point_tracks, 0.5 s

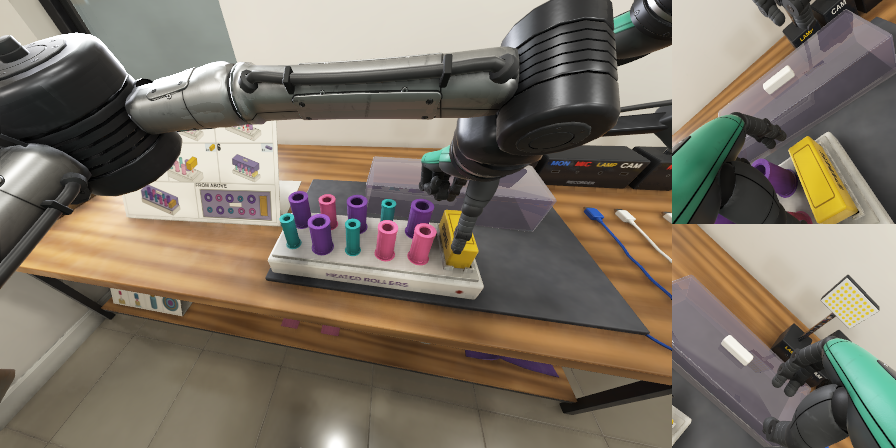R 288 -131 323, 6 73 68, 7 -68 73, 30, tips 15 25 125, 24 70 126, 6 69 125, -10 40 66, -21 39 60. L 173 -12 335, 6 72 69, -20 69 -70, 96, tips 15 9 124, 24 -103 125, 6 -103 125, -10 -40 60, -22 -40 54. Base. Camera 358, -6 -72 -69
0: (596.3, 20.2, 0.241)
1: (545.5, 139.4, 0.305)
2: (525.6, 125.9, 0.341)
3: (0.015, 0.025, 0.125)
4: (0.024, 0.070, 0.126)
5: (0.006, 0.069, 0.125)
6: (-0.010, 0.040, 0.066)
7: (-0.021, 0.039, 0.060)
10: (481.4, 135.9, 0.253)
11: (457.4, 244.4, 0.295)
12: (445.0, 192.4, 0.376)
13: (0.015, 0.009, 0.124)
14: (0.024, -0.103, 0.125)
15: (0.006, -0.103, 0.125)
16: (-0.010, -0.040, 0.060)
17: (-0.022, -0.040, 0.054)
base: (0.000, 0.000, 0.000)

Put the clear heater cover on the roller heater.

0: (492.7, 69.1, 0.343)
1: (468.4, 150.6, 0.408)
2: (463.4, 139.1, 0.443)
6: (-0.010, 0.041, 0.065)
10: (384.7, 94.8, 0.242)
11: (374.2, 213.3, 0.284)
12: (379.8, 166.9, 0.365)
13: (0.015, 0.008, 0.124)
14: (0.024, -0.102, 0.125)
16: (-0.010, -0.040, 0.065)
17: (-0.021, -0.039, 0.058)
